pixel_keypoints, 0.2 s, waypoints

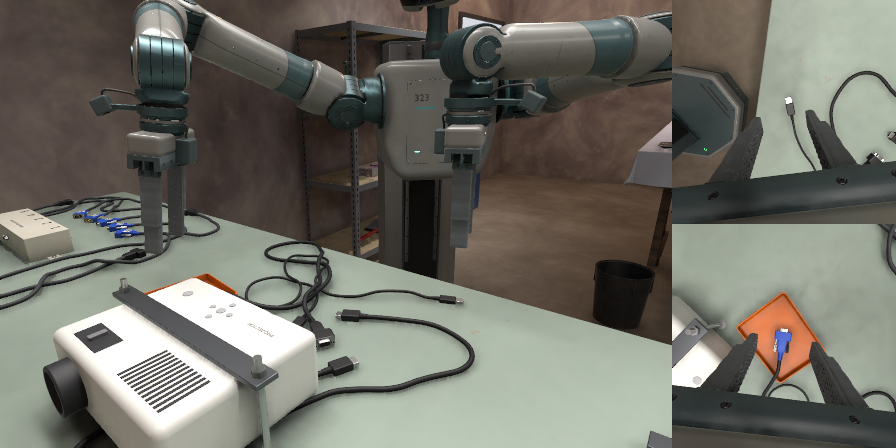R -271 20 673, -10 95 30, 5 -30 95, 72. L 196 12 659, 3 95 30, -37 29 -88, 60. Camera 1137, -4 -95 -30

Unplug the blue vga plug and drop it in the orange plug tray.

done
